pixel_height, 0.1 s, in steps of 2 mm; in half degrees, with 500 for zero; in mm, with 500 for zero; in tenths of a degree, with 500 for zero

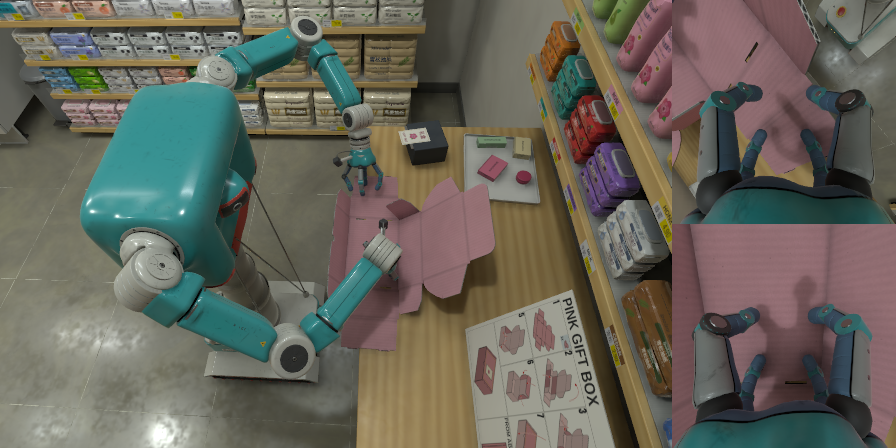R 75 1004 518, 4 93 37, 64 26 -72, 71, tips 0 -42 123, 42 0 123, 0 42 123, -42 0 123. L 38 996 775, 7 86 -50, -99 13 8, 66, tips 0 40 123, 39 0 123, 0 -40 124, -39 0 123. Base. Camera 1891, -4 84 54, 100 5 0

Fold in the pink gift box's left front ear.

R379265435502500501518t500500500i500500500m500518500r485500501 L354187447498501482500t500500500i500500500m500500500r500500500 B500500500
